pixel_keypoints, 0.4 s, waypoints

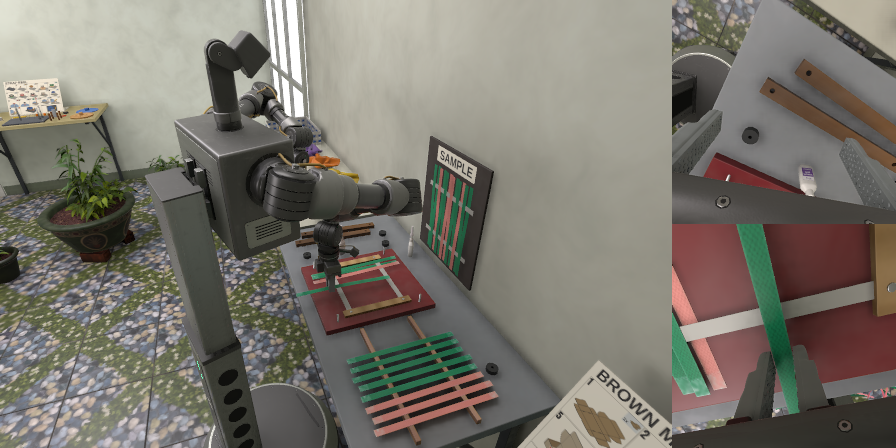R -18 210 1311, 3 86 50, 30 47 -83, 18. L -142 -70 1565, 3 86 51, 82 -31 48, 110. Base. Camera 908, -3 -86 -51

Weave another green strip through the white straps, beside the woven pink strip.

R482540542483578537485585544 L462432500478466500450480500 B500500500
